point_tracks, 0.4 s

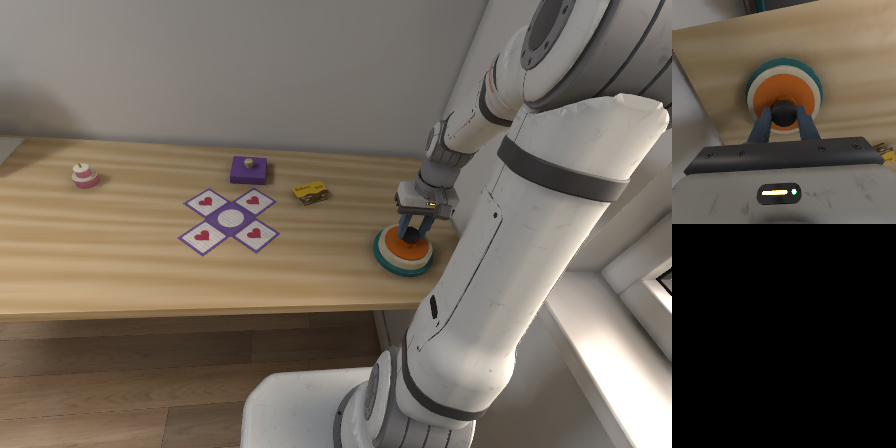R 164 18 733, -14 69 71, -99 -6 -14, 35. Camera 579, 14 -69 -71
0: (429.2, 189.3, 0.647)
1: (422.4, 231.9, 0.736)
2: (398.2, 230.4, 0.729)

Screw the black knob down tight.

0: (429.3, 189.2, 0.647)
1: (425.6, 232.1, 0.738)
2: (394.9, 230.2, 0.728)
